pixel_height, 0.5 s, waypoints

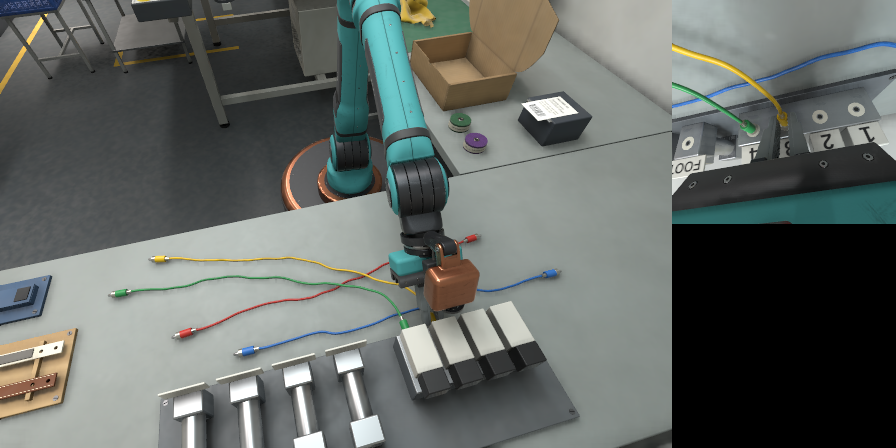R 151 574 233, 16 77 -62, 97 0 25, 12. Camera 625, -2 80 60, 100 3 0

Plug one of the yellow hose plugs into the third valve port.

R431313051501500500522
